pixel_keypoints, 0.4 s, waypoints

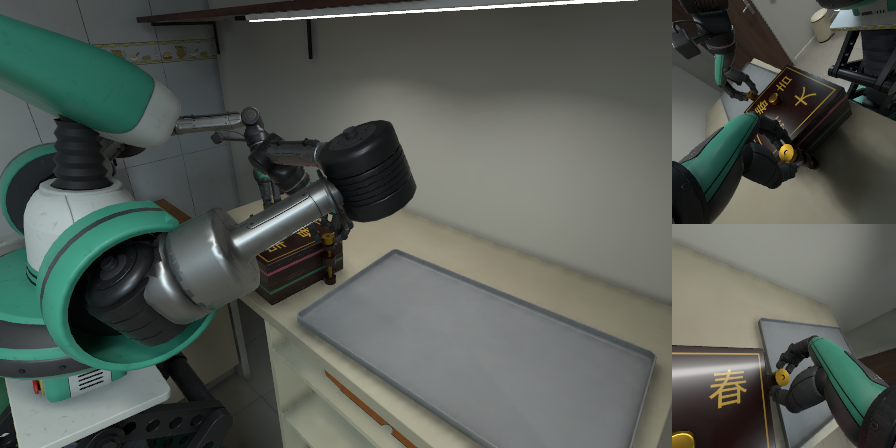R -19 27 846, 3 89 45, 99 -7 9, 27, tips 16 27 124, 24 68 125, 5 69 125, -10 42 56, -22 42 51. L -175 -52 1013, 3 89 46, -46 -39 79, 27, tips 16 -26 124, 24 -69 126, 6 -67 125, -10 -42 56, -22 -41 51. Base. Camera 529, -3 -89 -46

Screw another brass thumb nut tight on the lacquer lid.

R487440498482524478497509518t499497501i499503501m501502500r500498509l501497507 L426403500423467489442469512t499502500i500499500m501498500r500501506l500502508 B500500500
